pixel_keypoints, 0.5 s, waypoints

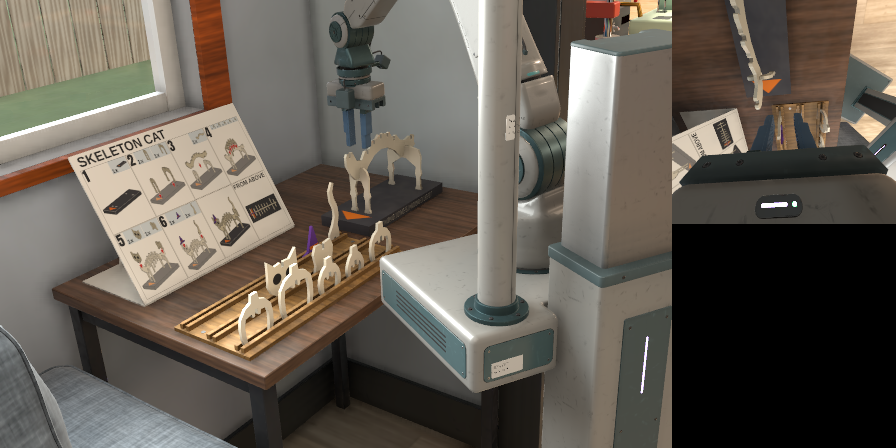R 46 -169 1584, 7 92 39, 79 19 -58, 28. Base. Camera 1430, -7 -92 -39

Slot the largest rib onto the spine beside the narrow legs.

R485349392480440396500447394 B500500500
